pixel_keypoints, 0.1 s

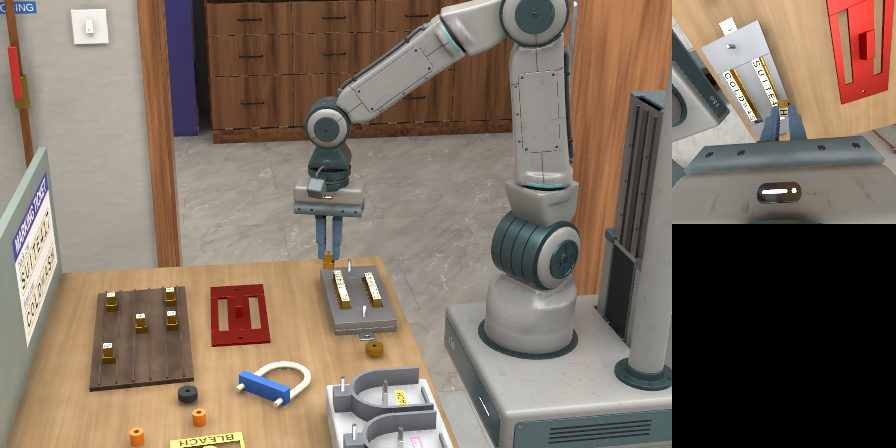R -11 45 1557, -1 92 39, -99 -6 13, 12. Base. Camera 737, 0 -92 -39

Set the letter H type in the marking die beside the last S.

R518432520524530521512531518 B500500500
